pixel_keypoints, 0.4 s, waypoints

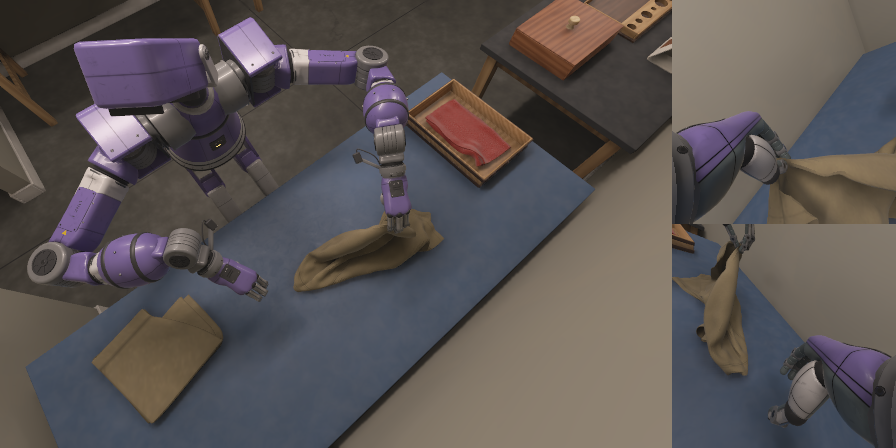R -226 156 886, 3 39 92, 90 38 -19, 50, tips 15 14 124, 21 80 125, 4 80 125, -13 80 122. L 145 0 889, 8 61 79, -15 -78 61, 0, tips 10 -48 120, 19 -58 125, 4 -60 125, -12 -53 122. Base. Camera 1059, -3 -38 -92

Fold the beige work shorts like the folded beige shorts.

R402568500405578499426593501t500500500i500500500m500500500r500500500 L560461479557505476559514475t509474485i501521491m501512495r500499500 B500500500
